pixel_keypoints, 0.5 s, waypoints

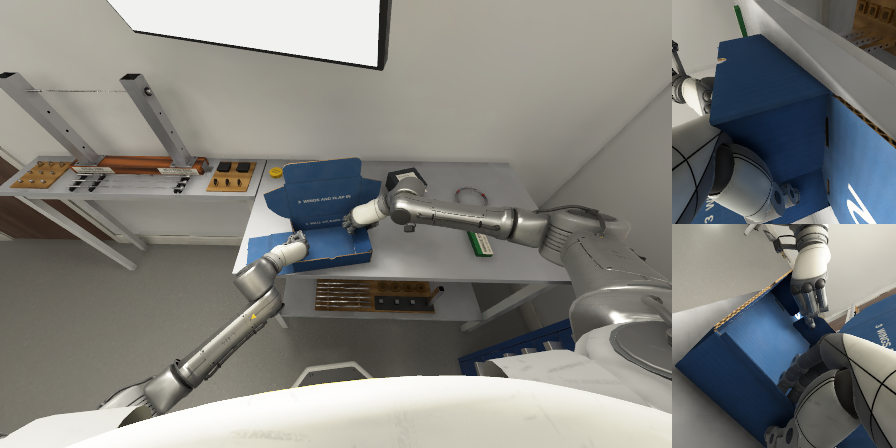R 82 18 813, -5 34 94, -99 13 -10, 31, tips 15 28 133, 25 74 135, 6 76 135, -11 74 131. L -137 44 797, -16 -49 86, -99 13 -11, 0, tips 17 -43 133, 18 -55 135, 7 -48 68, -11 -47 60. Base. Head -6 53. Camera 1490, 0 -60 -80

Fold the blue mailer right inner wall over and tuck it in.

R531513522527510526520511529t501515497i499491499m500495499r500497500 L459554517456518508462517508t505463480i508538477m500501500r500501500 B500500500
